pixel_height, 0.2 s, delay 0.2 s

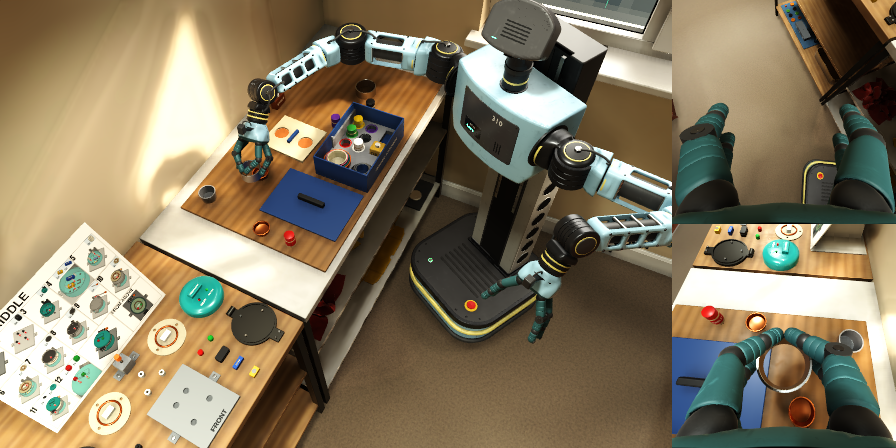R -341 1160 1018, -28 71 -65, -92 -1 38, 0, tips 19 -8 131, 19 8 131, -19 37 131, -19 -37 132. L 305 1105 513, -49 79 -37, -61 0 79, 112, tips 19 66 131, 19 -66 131, -19 -66 131, -19 66 131. Base. Camera 1316, -6 82 57, 100 7 0

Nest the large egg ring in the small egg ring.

R285159161500470499500t500500500i500499500m500495500r500505500 L512312211 B500500500
